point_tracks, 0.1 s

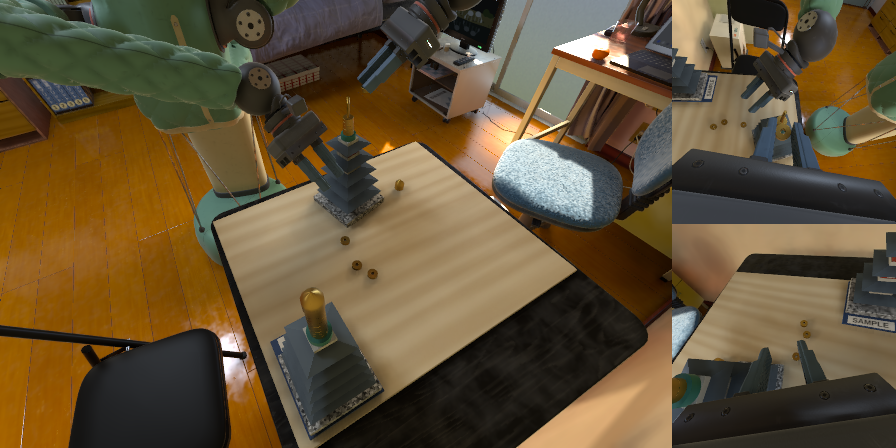R -11 -91 593, 64 73 24, -55 66 -52, 37. L 59 -264 557, -69 60 40, -27 -73 62, 21. Camera 1319, -4 -64 -77
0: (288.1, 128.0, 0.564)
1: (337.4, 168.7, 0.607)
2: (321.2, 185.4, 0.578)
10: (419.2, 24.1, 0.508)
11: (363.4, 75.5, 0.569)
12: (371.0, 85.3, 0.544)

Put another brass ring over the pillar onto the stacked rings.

0: (297.6, 155.2, 0.563)
1: (346.8, 191.8, 0.611)
2: (333.0, 210.3, 0.580)
10: (419.1, 24.3, 0.508)
11: (363.8, 76.2, 0.568)
12: (370.2, 84.6, 0.546)
